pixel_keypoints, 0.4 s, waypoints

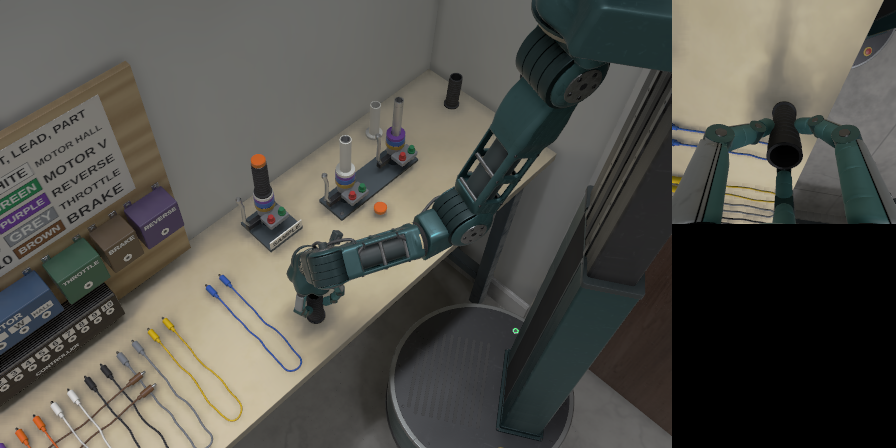R -45 158 1423, 1 57 82, 48 71 -51, 28, tips 0 -22 151, 20 11 152, -19 11 152. Base. Camera 1338, -1 -57 -82

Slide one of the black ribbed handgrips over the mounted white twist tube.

R486457488483502487491519492t500513495i482490491m519490491 B500500500
